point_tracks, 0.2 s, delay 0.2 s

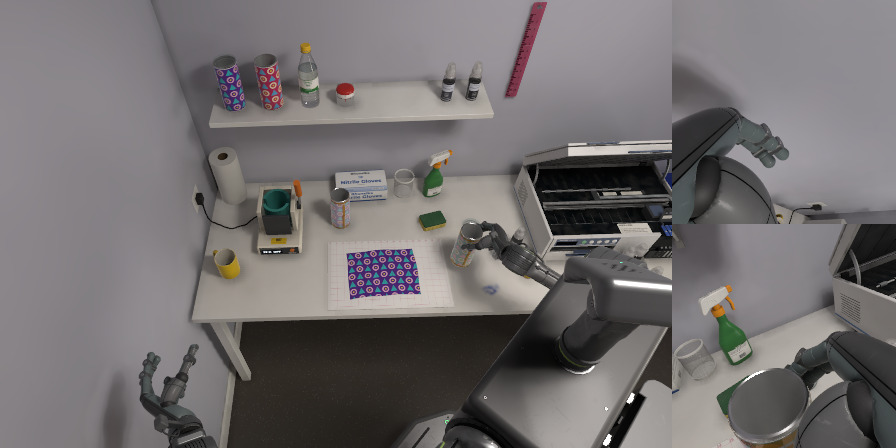R 466 51 1551, -60 13 79, 57 -62 53, 69, tips 17 13 148, 29 99 149, 8 100 149, -12 48 71, -25 47 65. L -362 294 995, 2 -76 65, 90 -27 -35, 97, tips 18 0 150, 28 -114 150, 8 -115 149, -12 -48 77, -25 -47 70. Camera 1446, -3 -62 -79
0: (500.6, 233.8, 1.456)
1: (464.4, 246.0, 1.527)
2: (475.0, 229.6, 1.575)
3: (0.017, 0.013, 0.148)
4: (0.029, 0.099, 0.149)
5: (0.008, 0.100, 0.149)
6: (-0.012, 0.048, 0.071)
7: (-0.025, 0.047, 0.065)
10: (156.4, 411.5, 0.916)
11: (192.4, 351.1, 0.974)
12: (152.0, 360.1, 1.015)
13: (0.018, 0.000, 0.150)
14: (0.028, -0.114, 0.150)
15: (0.008, -0.115, 0.149)
16: (-0.012, -0.048, 0.077)
17: (-0.025, -0.047, 0.070)

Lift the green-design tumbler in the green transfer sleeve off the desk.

0: (478.7, 234.0, 1.448)
1: (440.9, 245.3, 1.489)
2: (446.4, 233.9, 1.545)
3: (0.020, 0.047, 0.142)
4: (0.027, 0.081, 0.147)
5: (0.007, 0.081, 0.145)
6: (-0.012, 0.049, 0.068)
7: (-0.025, 0.048, 0.062)
10: (190.9, 385.0, 1.011)
11: (228.4, 333.6, 1.050)
12: (198.4, 341.3, 1.128)
13: (0.018, 0.007, 0.148)
14: (0.028, -0.119, 0.149)
15: (0.008, -0.118, 0.149)
16: (-0.012, -0.048, 0.079)
17: (-0.025, -0.046, 0.071)
